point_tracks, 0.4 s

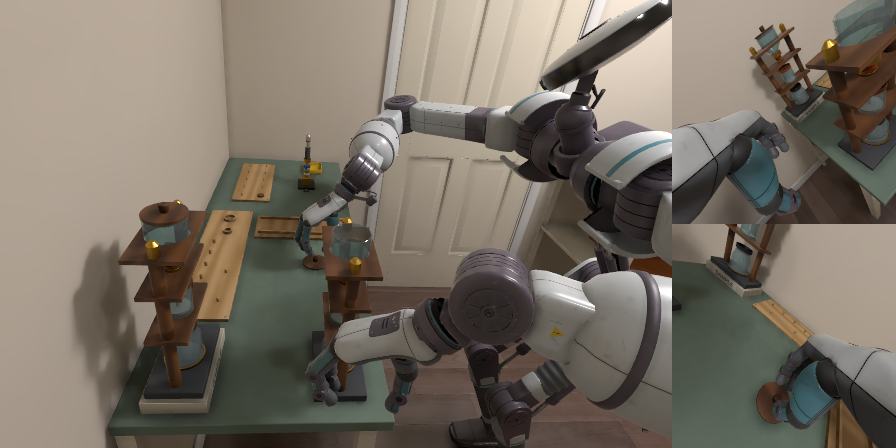R -53 69 1164, -8 87 49, -96 7 -27, 25, tips 21 35 153, 34 81 154, 9 81 154. L 37 240 570, -8 87 48, 98 16 -12, 66, tips 21 -15 154, 34 -101 155, 9 -101 154. Base. Camera 679, 8 -87 -49
0: (319.0, 210.2, 1.105)
1: (324.1, 246.3, 1.170)
2: (308.8, 247.6, 1.158)
3: (0.021, 0.035, 0.153)
4: (0.034, 0.081, 0.154)
5: (0.009, 0.081, 0.154)
10: (372.1, 329.3, 0.512)
11: (391.7, 399.4, 0.565)
12: (331.7, 386.6, 0.575)
13: (0.021, -0.015, 0.154)
14: (0.034, -0.101, 0.155)
15: (0.009, -0.101, 0.154)
base: (0.000, 0.000, 0.000)

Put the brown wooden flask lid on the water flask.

0: (318.6, 217.9, 1.118)
1: (322.6, 253.4, 1.182)
2: (310.0, 254.5, 1.172)
3: (0.021, 0.040, 0.153)
4: (0.034, 0.077, 0.154)
5: (0.009, 0.076, 0.154)
10: (372.0, 329.3, 0.512)
11: (391.8, 399.5, 0.565)
12: (331.4, 386.6, 0.575)
